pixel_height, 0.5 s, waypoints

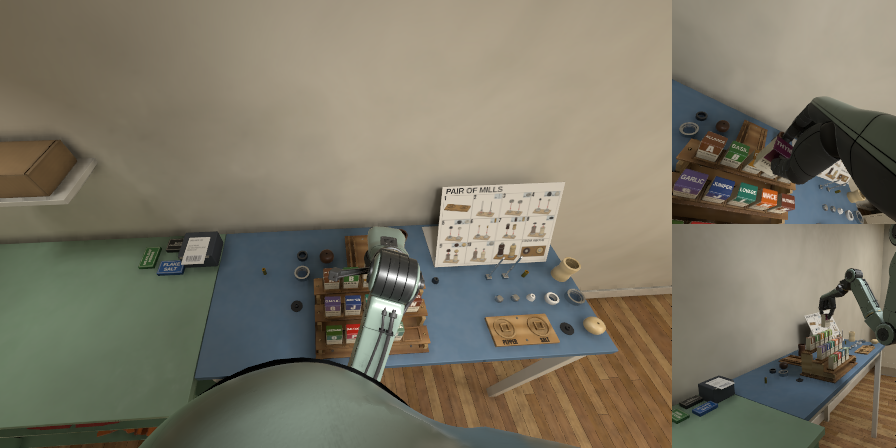R 95 620 391, 2 99 15, 16 -15 98, 13, tips 20 34 148, 21 78 150, 8 54 76, -13 51 68. Base. Head -21 50. Camera 940, 0 77 64, 100 0 0

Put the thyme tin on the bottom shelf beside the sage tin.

R409287291502485500487t501510498i501490498m500500500r500499500 B500500499 E500500
